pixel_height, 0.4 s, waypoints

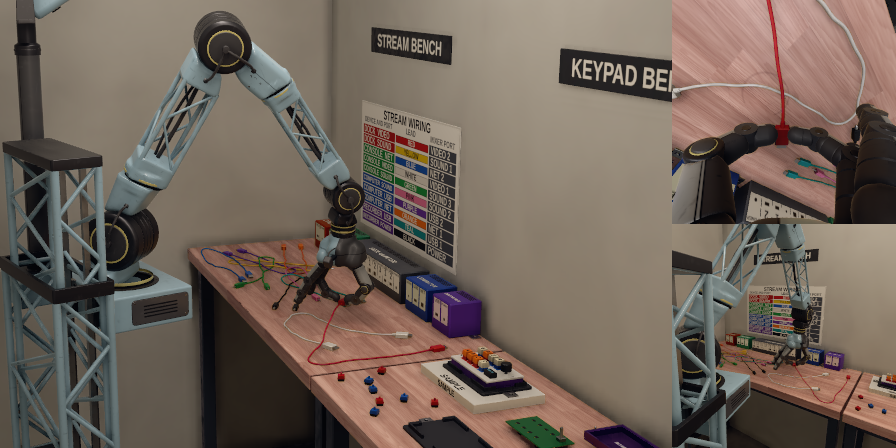R 19 761 2447, -1 99 13, -90 -7 42, 11, tips 0 -20 158, 30 102 174, 0 15 160, -30 102 173. Base. Camera 818, 0 23 97, 100 -1 0

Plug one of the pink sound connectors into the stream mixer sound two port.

R342300058499500499489t500517490i500498501m500475484r500497502 B500500500
